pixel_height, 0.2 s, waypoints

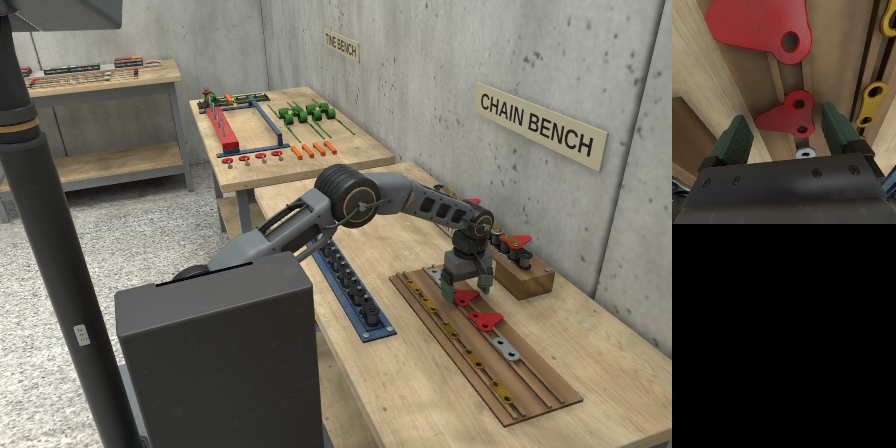R 275 736 1016, 0 100 0, -95 0 -32, 84. Base. Camera 770, -2 47 88, 100 4 0

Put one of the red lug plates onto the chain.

R464291029500499500477
